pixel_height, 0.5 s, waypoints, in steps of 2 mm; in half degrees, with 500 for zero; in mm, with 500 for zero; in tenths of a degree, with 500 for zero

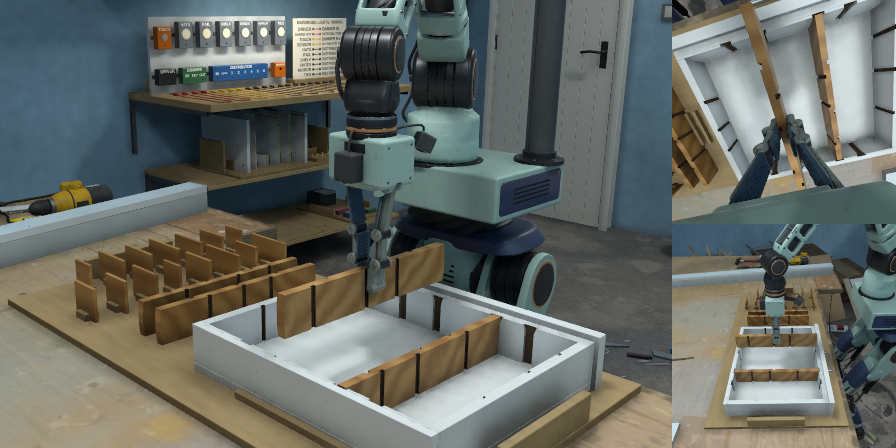R 46 337 991, 0 100 0, 71 0 -71, 13. Base. Camera 1268, 0 26 96, 100 -1 0

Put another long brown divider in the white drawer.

R367294450500500500488
